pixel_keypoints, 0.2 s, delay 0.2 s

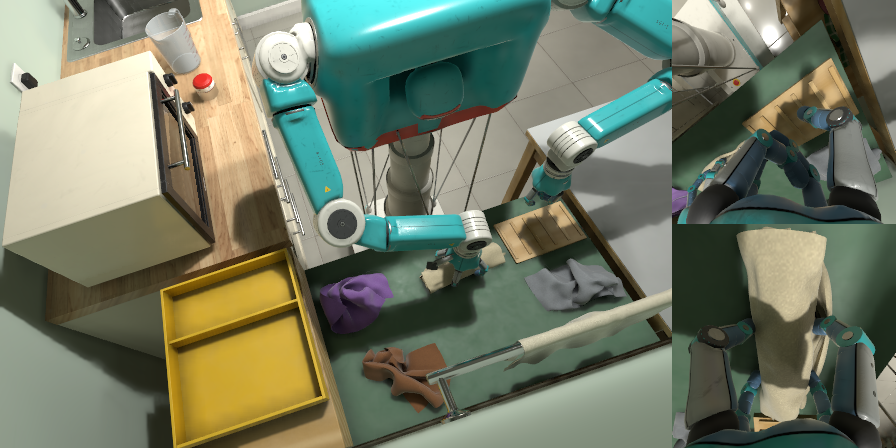R 319 111 1040, 14 45 88, 37 -85 38, 76, tips 0 -45 123, 45 0 123, 0 44 123, -46 0 123. L 510 -64 1006, 14 46 87, 89 -44 9, 35, tips 0 28 123, -17 0 77, 0 -20 123, 12 0 98. Base. Camera 1773, -14 -46 -88

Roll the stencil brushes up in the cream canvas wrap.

R628535503616584505625542500t500513498i479500497m500481497r519500497 L717419500709454500693466500t500500500i500500502m500500500r507500490 B500500500
